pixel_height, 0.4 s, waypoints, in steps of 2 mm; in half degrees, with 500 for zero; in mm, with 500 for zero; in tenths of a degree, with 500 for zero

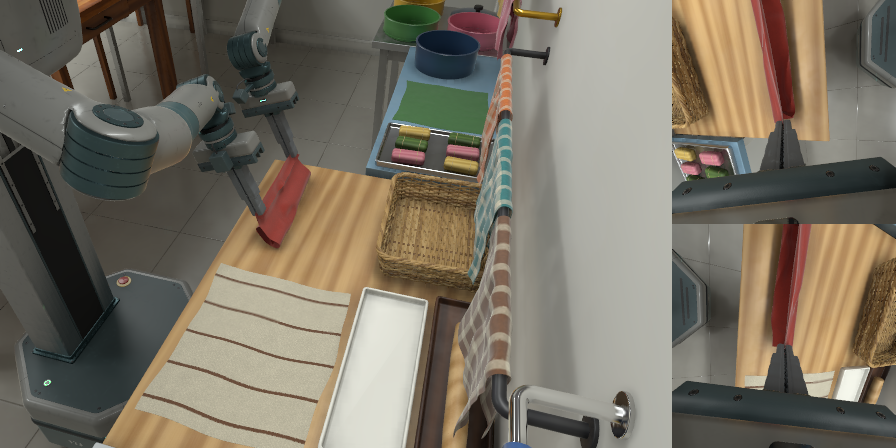R -145 710 838, 35 93 -9, 90 -36 -23, 2. L -89 719 1066, 35 93 -9, -91 36 23, 2. Base. Camera 1616, 2 67 75, 100 -3 0

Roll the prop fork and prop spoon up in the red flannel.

R244218435493500471498 L279160432493500471498 B500500500
